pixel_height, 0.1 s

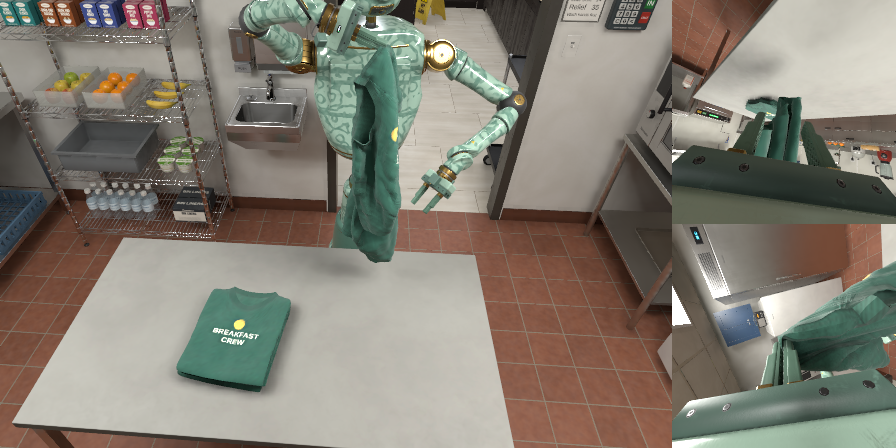R 108 430 1140, 91 36 -20, -35 93 7, 2. L 290 1038 1273, -63 65 -42, 56 0 -83, 51. Base. Camera 1297, 0 66 75, 100 0 0

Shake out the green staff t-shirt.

R380044868500502500498 L419204260500499501503 B500500500
